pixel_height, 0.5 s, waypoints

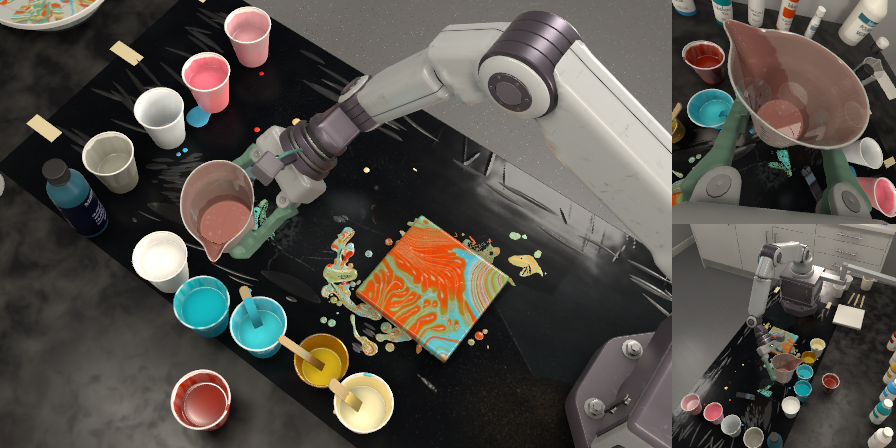R -131 785 386, -74 58 -34, -48 -10 87, 75. Camera 954, 0 90 43, 100 0 0

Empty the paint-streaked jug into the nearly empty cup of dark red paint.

R291179129486554502498
